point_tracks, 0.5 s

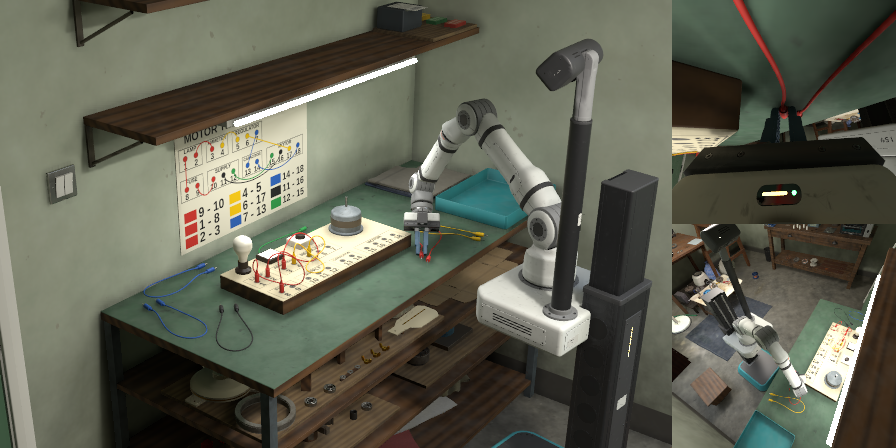R 266 85 3100, -4 94 -34, 100 3 -3, 12. Base. Camera 1337, 1 -92 -40
0: (420.8, 214.1, 3.140)
1: (415.4, 250.1, 3.100)
2: (425.5, 250.4, 3.099)
base: (0.000, 0.000, 0.000)

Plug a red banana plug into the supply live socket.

0: (421.8, 203.1, 3.125)
1: (418.2, 239.3, 3.086)
2: (424.7, 239.5, 3.086)
